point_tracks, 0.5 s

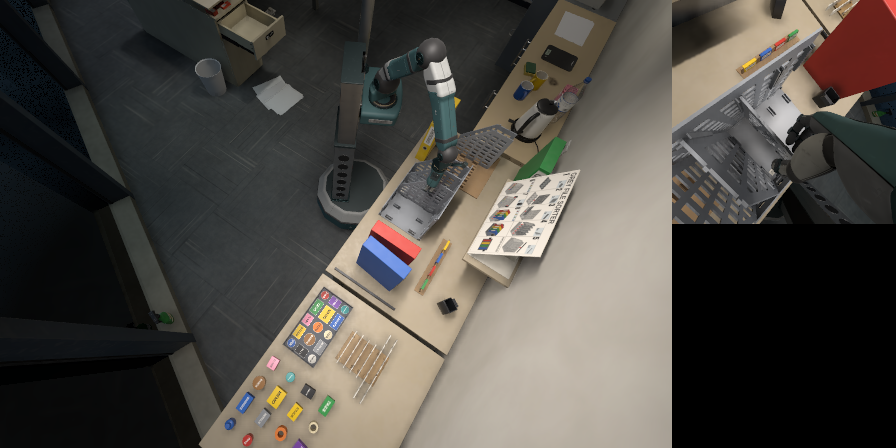R 457 -212 1432, 27 -20 94, -42 85 31, 16, tips 16 43 123, 23 73 99, 4 75 105. Base. Camera 2286, 3 -36 -93
0: (434.4, 179.0, 1.319)
1: (435.6, 173.7, 1.426)
2: (431.6, 180.6, 1.437)
3: (0.016, 0.043, 0.123)
4: (0.023, 0.073, 0.099)
5: (0.004, 0.075, 0.105)
base: (0.000, 0.000, 0.000)

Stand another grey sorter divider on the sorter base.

0: (446.3, 166.2, 1.279)
1: (446.9, 161.7, 1.386)
2: (442.6, 168.8, 1.397)
3: (0.017, 0.044, 0.123)
